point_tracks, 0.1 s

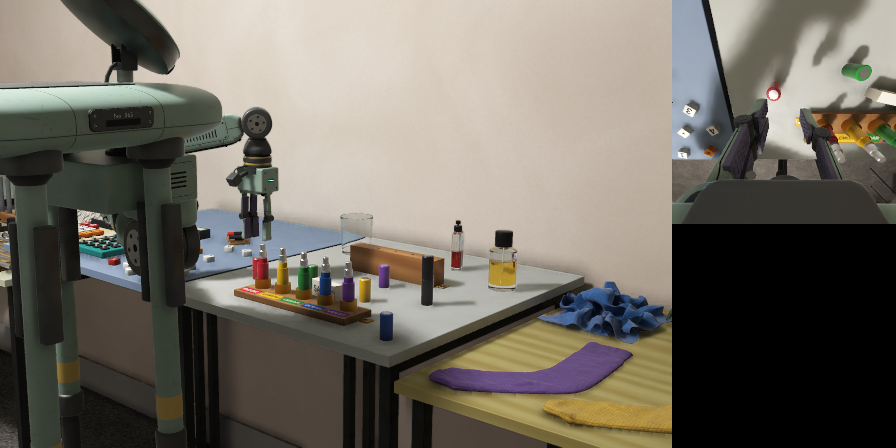R -176 17 1959, 0 98 19, 75 13 -65, 41. Base. Camera 512, 0 -98 -19
0: (256.8, 177.9, 1.937)
1: (248.5, 228.6, 1.979)
2: (267.0, 232.1, 1.939)
base: (0.000, 0.000, 0.000)

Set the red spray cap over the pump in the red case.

0: (255.7, 188.2, 1.959)
1: (247.6, 238.0, 2.003)
2: (265.9, 241.8, 1.963)
